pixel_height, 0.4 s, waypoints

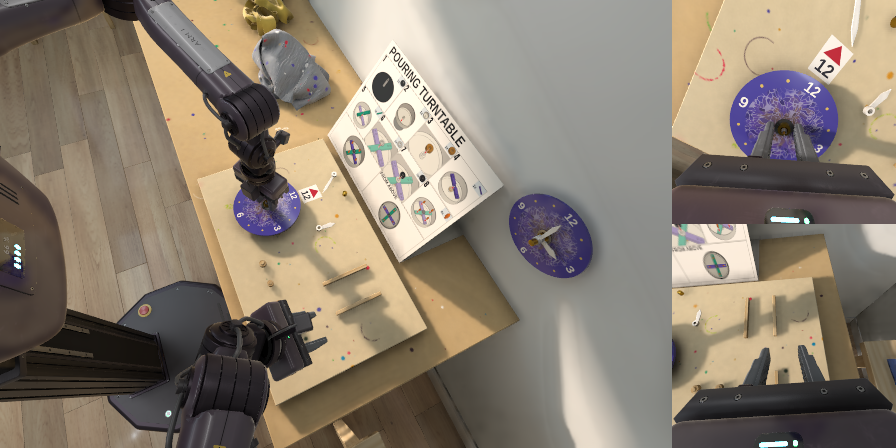R 4 643 90, 55 79 26, 44 0 -90, 39. L -116 705 389, 0 100 0, 82 0 -57, 28. Base. Camera 767, 6 90 43, 100 -7 0

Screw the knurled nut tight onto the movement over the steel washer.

R313328124 L266201061499398500500 B500500500
